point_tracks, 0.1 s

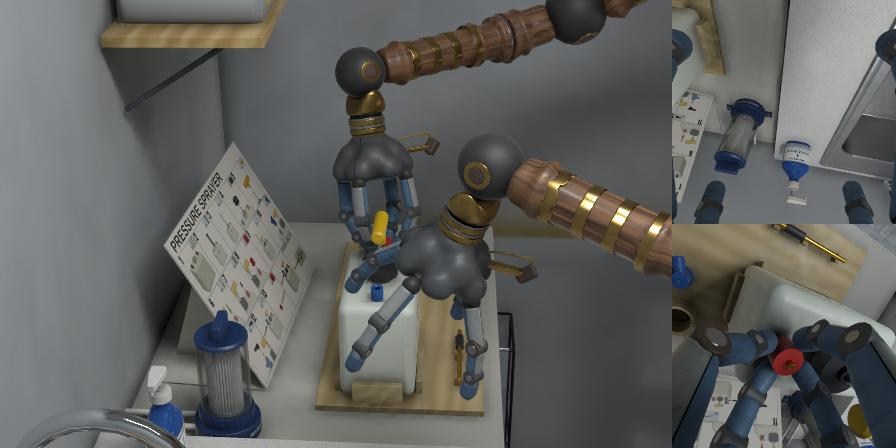R 78 29 1869, 14 98 16, -46 20 -86, 26, tips 0 -22 180, 25 0 180, 0 23 180, -22 1 179. L 99 147 1503, -31 77 56, 67 59 -45, 195, tips 0 110 179, 110 0 179, 0 -110 179, -110 0 179. Base. Camera 1084, -3 -89 -45
0: (372.2, 169.4, 1.850)
1: (387.3, 237.3, 1.889)
2: (375.6, 243.3, 1.849)
3: (0.000, -0.022, 0.180)
4: (0.025, 0.000, 0.180)
5: (0.000, 0.023, 0.180)
6: (-0.022, 0.001, 0.179)
10: (441.4, 266.0, 1.436)
11: (467.0, 385.6, 1.455)
12: (354.7, 283.2, 1.551)
13: (0.000, 0.110, 0.179)
14: (0.110, 0.000, 0.179)
15: (0.000, -0.110, 0.179)
16: (-0.110, 0.000, 0.179)
base: (0.000, 0.000, 0.000)

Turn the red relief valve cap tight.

0: (378.2, 168.8, 1.851)
1: (387.8, 238.9, 1.880)
2: (376.3, 241.9, 1.857)
3: (0.000, -0.017, 0.176)
4: (0.014, 0.000, 0.174)
5: (0.000, 0.014, 0.175)
6: (-0.015, 0.000, 0.175)
10: (441.4, 265.9, 1.436)
11: (466.9, 385.5, 1.455)
12: (354.6, 283.1, 1.551)
